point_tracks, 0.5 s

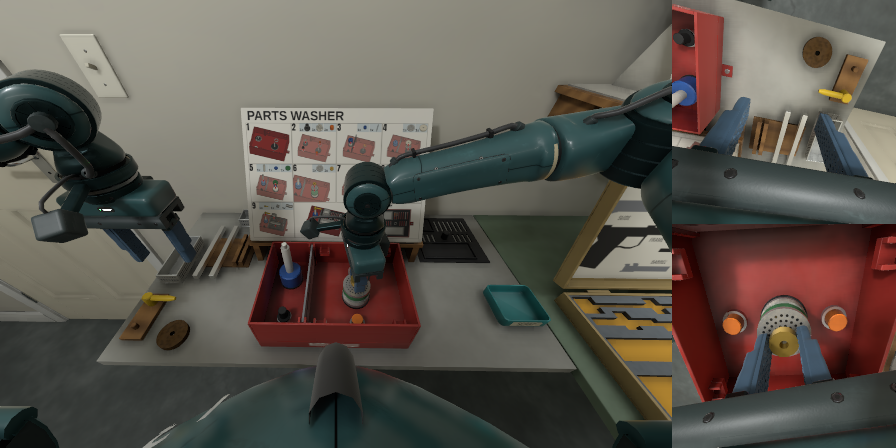R 43 109 449, 0 74 67, -17 -66 73, 27. L -273 46 358, 0 74 67, -100 -1 1, 67. Base. Head 0 42. Camera 477, 0 -74 -67
0: (360.9, 235.0, 0.369)
1: (359.4, 288.0, 0.432)
2: (353.7, 268.3, 0.466)
10: (112.6, 187.7, 0.277)
11: (135.7, 251.5, 0.358)
12: (190.0, 252.0, 0.357)
base: (0.000, 0.000, 0.000)
head: (0.000, 0.734)

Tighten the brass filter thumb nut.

0: (361.2, 236.7, 0.371)
1: (362.2, 292.5, 0.428)
2: (351.9, 266.9, 0.473)
10: (112.9, 187.6, 0.278)
11: (136.0, 251.4, 0.359)
12: (190.1, 251.9, 0.358)
